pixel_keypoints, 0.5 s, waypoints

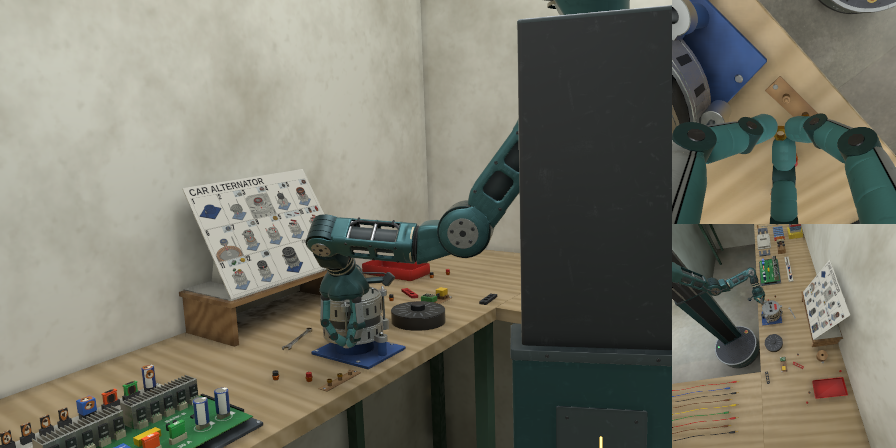R 23 236 1357, 6 98 18, -42 19 -89, 6, tips 0 -15 151, 8 5 152, -8 5 151. Base. Camera 552, -6 -98 -18

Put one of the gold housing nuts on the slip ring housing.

R504515511507598509509602512t500505498i489495494m510495494 B500500500
